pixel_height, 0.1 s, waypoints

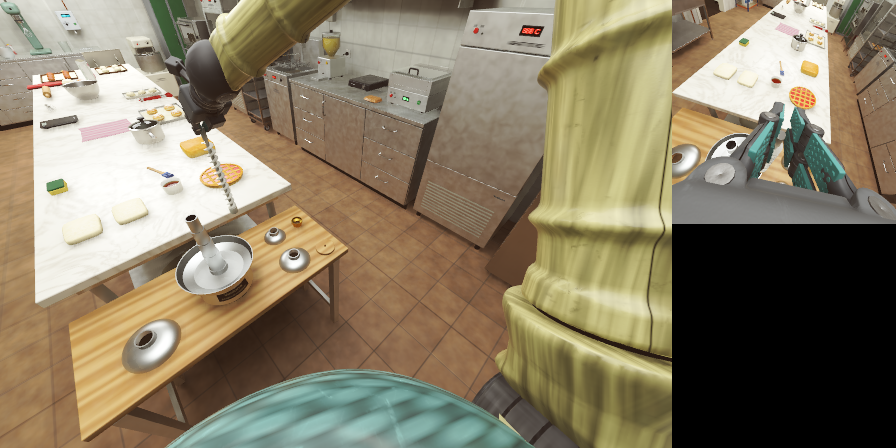R -336 227 598, -59 57 58, 70 0 71, 12. Camera 862, 0 69 72, 100 0 0

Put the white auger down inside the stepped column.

R172109667500489501488
